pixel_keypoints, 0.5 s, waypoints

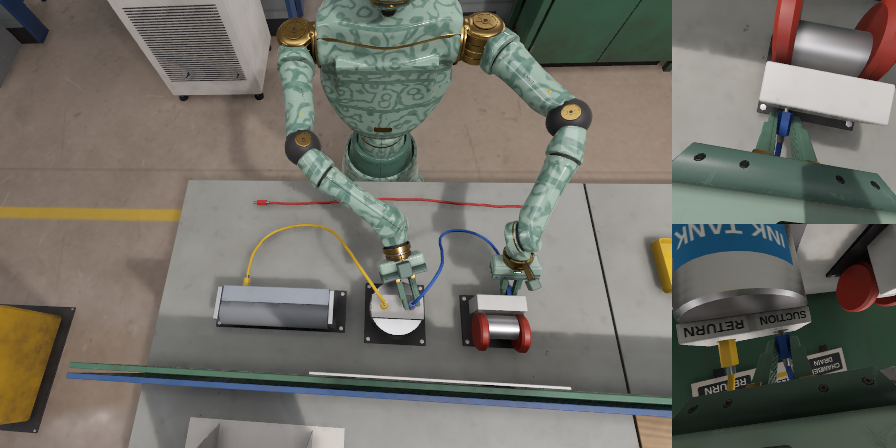R 188 197 936, 27 96 11, 96 -27 2, 18. L 469 179 1013, 15 72 67, -98 1 21, 18. Base. Camera 1104, -8 -37 -92

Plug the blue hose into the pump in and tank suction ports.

R562551517569618521577614521 L678562496667606493675605496 B500500500
